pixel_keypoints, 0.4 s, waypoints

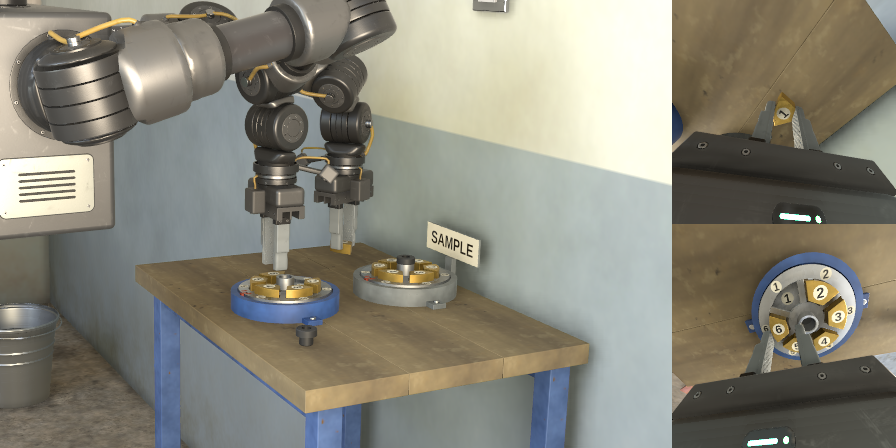R -95 54 1734, -3 98 22, 47 20 -86, 31. L 12 29 1956, -2 98 22, 61 -16 77, 25. Base. Camera 500, 3 -98 -22

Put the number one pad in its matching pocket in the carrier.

R452442447441554453462571443 L500407473497508474498515472 B500500500
